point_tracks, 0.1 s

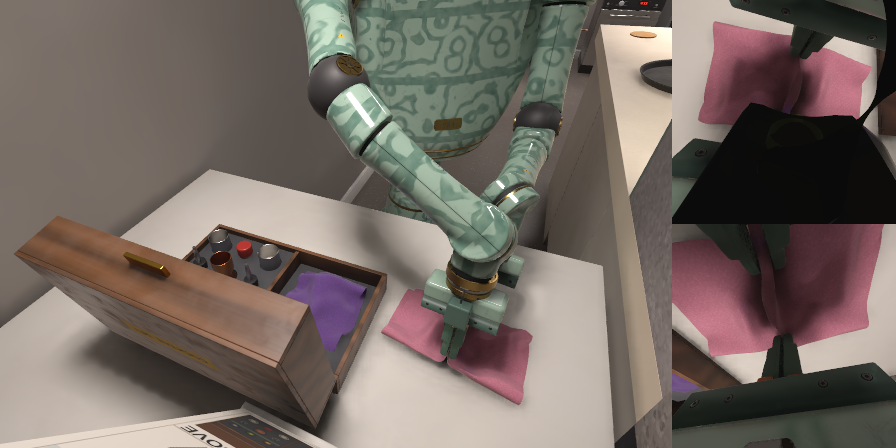R 183 198 608, -7 88 46, 86 29 -42, 2. L 235 157 676, -26 95 19, -85 -32 43, 12. Base. Camera 584, -5 -77 -64
0: (466.6, 286.2, 0.553)
1: (442.4, 343.9, 0.612)
2: (456.1, 349.8, 0.603)
10: (489.8, 248.1, 0.654)
11: (458.3, 307.4, 0.683)
12: (476.3, 314.9, 0.670)
base: (0.000, 0.000, 0.000)

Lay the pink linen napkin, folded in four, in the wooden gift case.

0: (466.6, 286.1, 0.552)
1: (443.0, 344.1, 0.612)
2: (455.4, 349.5, 0.603)
10: (490.5, 245.0, 0.648)
11: (460.4, 305.6, 0.677)
12: (475.7, 311.9, 0.666)
base: (0.000, 0.000, 0.001)
